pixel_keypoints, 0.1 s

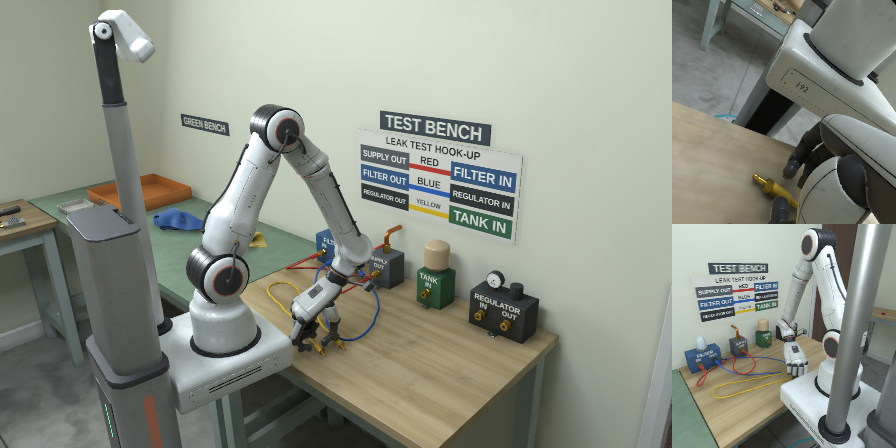R -54 341 1506, 4 93 37, -90 19 -39, 13, tips 24 42 154, 25 91 157, 9 62 105, -14 57 94, -31 55 84. Base. Camera 874, -3 -93 -37

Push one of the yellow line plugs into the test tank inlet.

R476629500486682501472688499t500501500i500500500m500500499r500500499l501500500
